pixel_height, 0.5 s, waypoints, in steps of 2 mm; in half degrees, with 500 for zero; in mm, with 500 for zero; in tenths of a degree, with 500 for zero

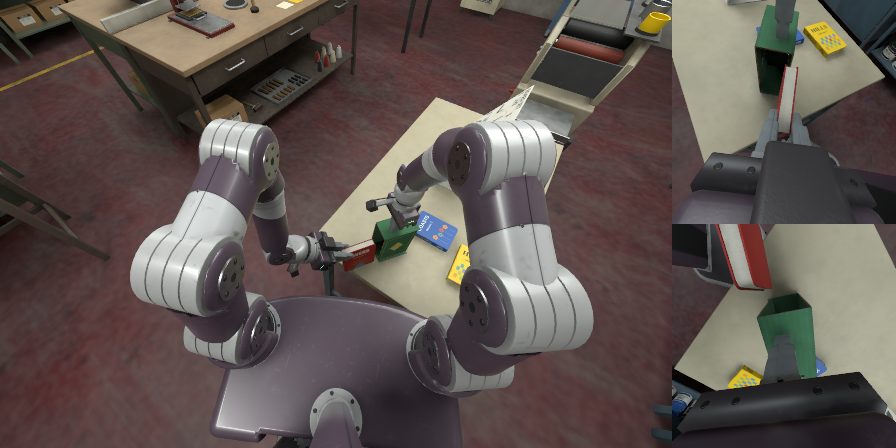R 178 658 379, 1 100 0, -32 0 95, 0. L 27 671 303, 73 64 24, 32 0 -95, 19. Base. Camera 1627, 0 86 51, 100 0 0

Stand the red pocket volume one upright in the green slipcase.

R394227483500500500500 L346241474498500504481 B500500500
